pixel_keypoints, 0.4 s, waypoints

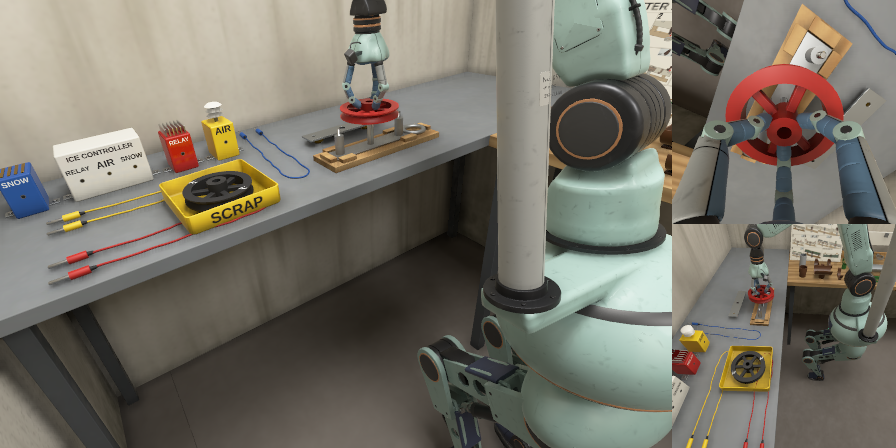R 78 -289 927, 7 85 53, -55 -41 73, 32, tips 0 -24 146, 21 13 146, -21 12 147. Base. Camera 1180, -8 -84 -53

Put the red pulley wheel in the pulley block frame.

R531252515538334520527330508t500527486i469482479m531479478 B500500500
